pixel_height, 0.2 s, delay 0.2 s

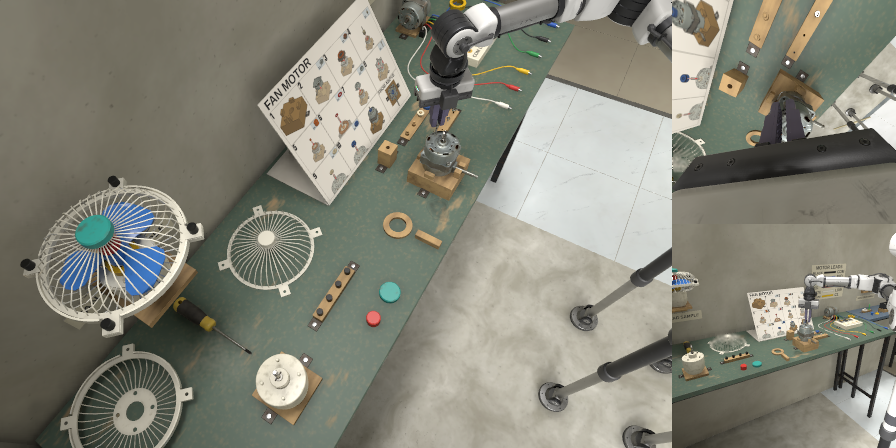R 181 765 703, 0 100 0, 98 0 20, 8. Base. Camera 913, -5 87 50, 100 6 0

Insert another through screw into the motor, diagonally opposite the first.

R435121140499500500492 B500500500
